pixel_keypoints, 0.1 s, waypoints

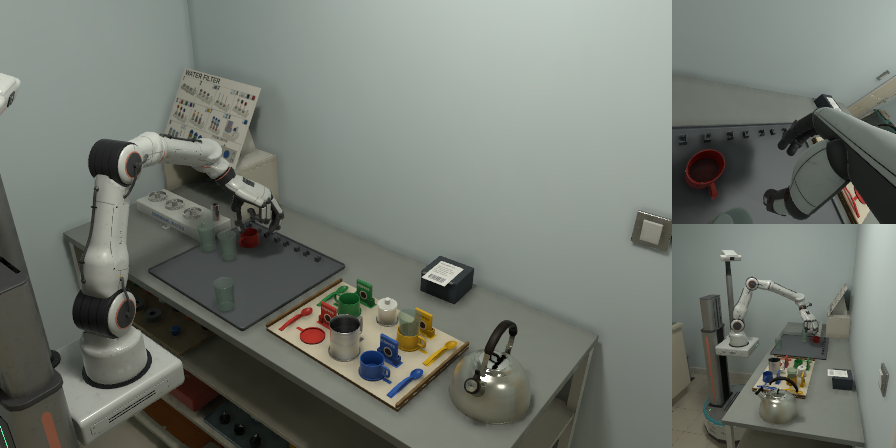R -251 10 2031, 1 89 46, 100 -4 6, 74, tips 21 19 177, 34 114 178, 9 114 178, -14 57 94, -31 56 84. Base. Camera 1113, -1 -88 -48

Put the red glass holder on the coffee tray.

R413442526400494523431489529i500500500m500500500r500500500l500500500 B500500499
